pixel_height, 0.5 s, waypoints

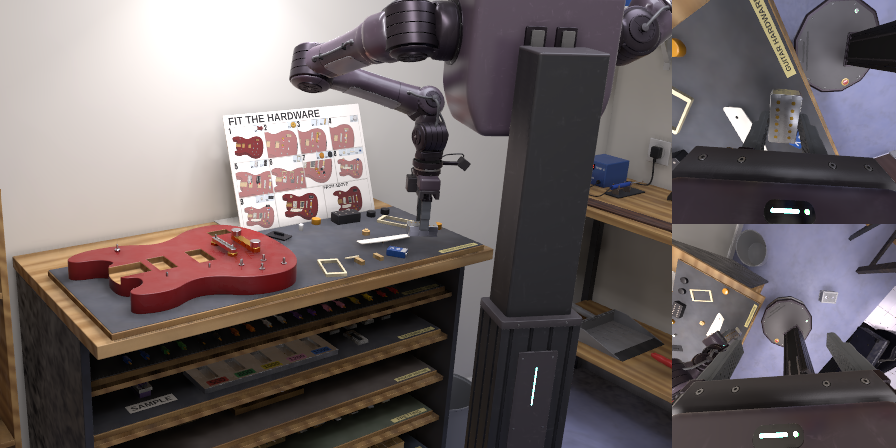R 510 276 1915, -1 100 0, 94 1 -33, 110. L 236 627 1871, 0 100 0, 7 0 -100, 37. Base. Camera 714, 2 32 95, 100 -5 0

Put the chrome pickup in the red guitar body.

R552075438500500500500 L381205137500456500463
